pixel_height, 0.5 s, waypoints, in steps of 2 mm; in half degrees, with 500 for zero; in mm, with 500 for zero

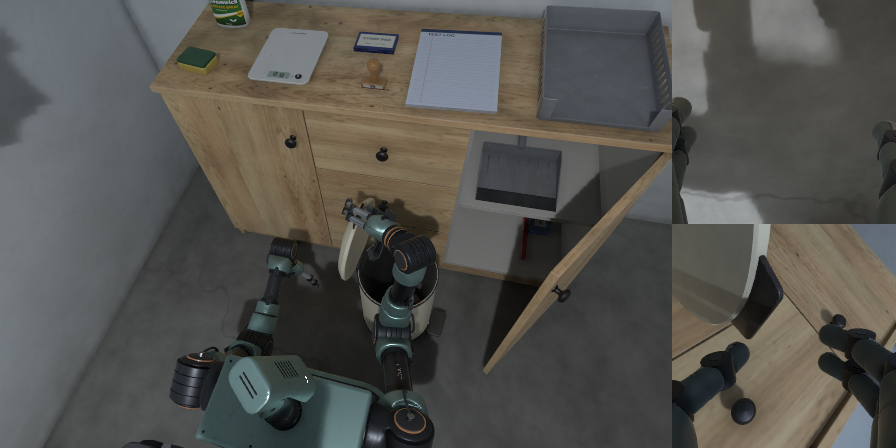R -33 921 638, -49 35 80, -77 -60 -22, 50, tips 0 -34 146, 12 33 147, -12 33 147. L -293 1434 690, 0 100 0, 96 0 -26, 126, tips 0 75 145, 12 -74 147, -12 -74 147. Camera 1568, -9 84 54, 99 10 0

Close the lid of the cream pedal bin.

R360210316500500500501t500500500i500500500m500500500 L296279067
